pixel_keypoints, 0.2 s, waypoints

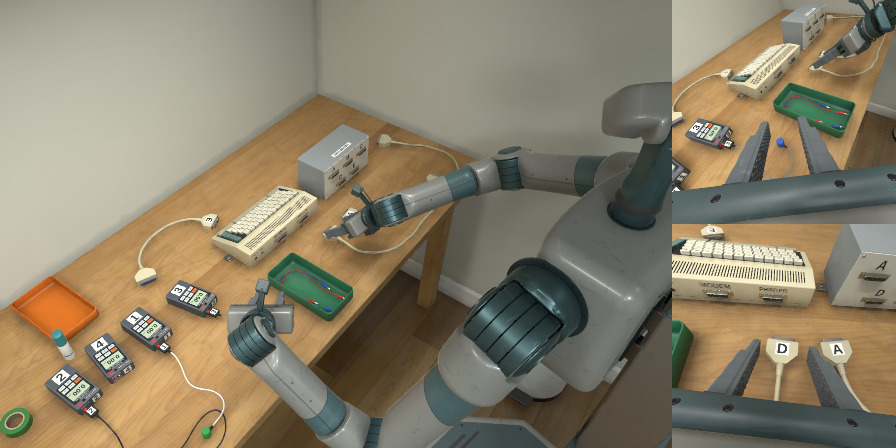R 7 9 1601, -51 17 84, 69 -51 52, 68. L -150 168 1240, 0 -16 99, 100 0 0, 41. Base. Camera 1181, 0 -71 -70

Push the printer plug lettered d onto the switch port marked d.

R520498515487520514508497514 L426635500 B500500500
